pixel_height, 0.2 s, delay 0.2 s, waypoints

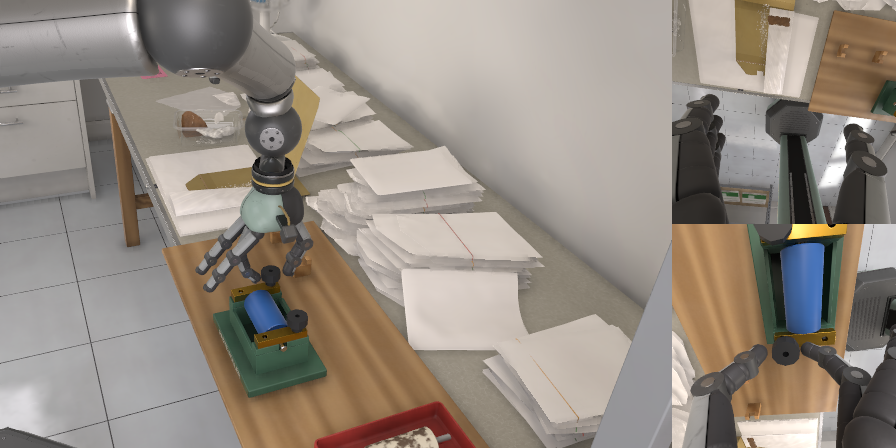R -59 611 839, 0 100 -1, -91 0 -41, 35, tips 0 -27 145, 23 102 129, 0 26 146, -23 102 130. L -217 406 1177, 0 100 0, 48 0 -88, 126, tips 0 76 145, 23 -74 147, 0 -74 147, -23 -74 147. Base. Camera 726, 3 53 85, 100 -6 0

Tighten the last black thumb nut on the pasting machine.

R271269114499447501496t500503500i500500501m500498500r500500500 L199060321500500500500 B500500500
